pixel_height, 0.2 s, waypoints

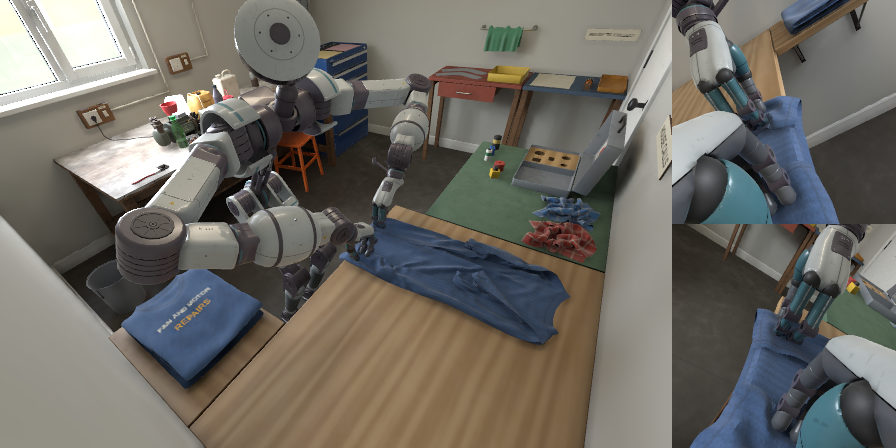R 24 773 777, 3 100 3, 69 -4 72, 16, tips 21 41 153, 30 78 154, 6 77 155. L 117 773 954, -2 100 -4, 45 4 89, 25, tips 22 -35 153, 30 -80 155, 6 -80 154. Base. Camera 797, -5 63 77, 100 8 0

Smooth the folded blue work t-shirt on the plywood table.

R359250037500500500508t500494501i500503501m500504500 L381217035500500500508t503507501i500498500m500497500
